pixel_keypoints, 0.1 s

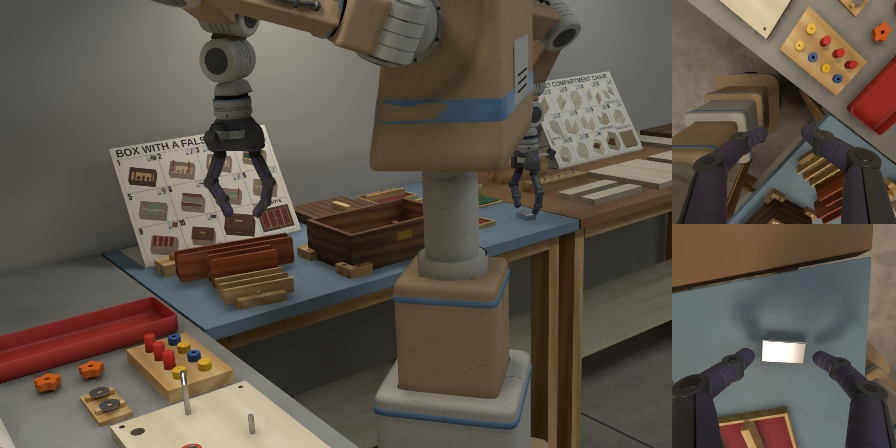R 485 -47 1999, 7 96 27, 36 23 -90, 59, tips 0 -38 146, 0 38 147. L -150 -26 1261, 6 96 27, -95 -2 31, 34, tips 0 26 146, 0 -25 147. Base. Camera 1381, -7 -96 -27

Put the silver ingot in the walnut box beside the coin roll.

R688409501678472503698483500t500500500i500501500 L399365500392474499421475501i500500500 B500500500
